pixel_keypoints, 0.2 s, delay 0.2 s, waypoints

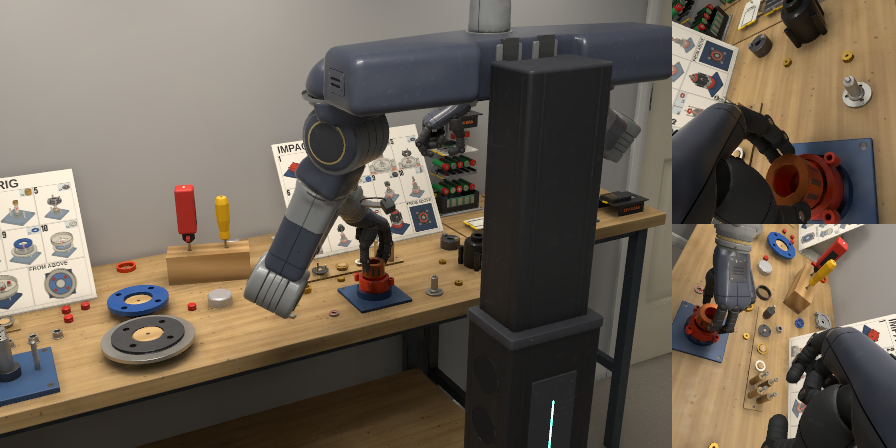R 236 -149 1690, 3 93 36, -99 7 -10, 19, tips 17 23 106, 17 70 108, 6 44 75, -10 40 66, -21 39 59. L 83 81 1630, 1 94 35, -58 29 -76, 42, tips 15 -17 124, 23 -74 125, 6 -75 125, -10 -43 56, -22 -42 51. Base. Camera 743, -2 -93 -36

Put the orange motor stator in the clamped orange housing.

R604322500612399500592401500t500500501i500500500m500500500r500500500l501500501 L537483502531566506544555499t501486497i499507499m500506498r500501500l500500500 B500500500
